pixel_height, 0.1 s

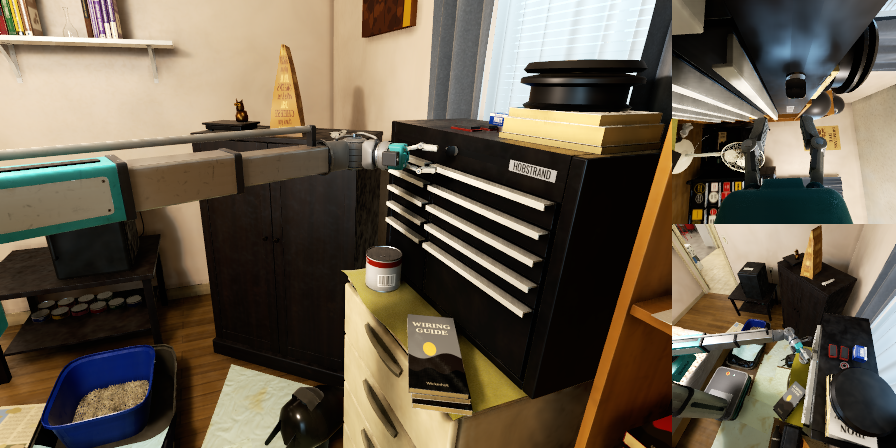R 218 163 864, 88 -2 -47, -1 -100 1, 36. Camera 583, 0 35 94, 100 0 0

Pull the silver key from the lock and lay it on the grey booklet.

R432150438501500502500
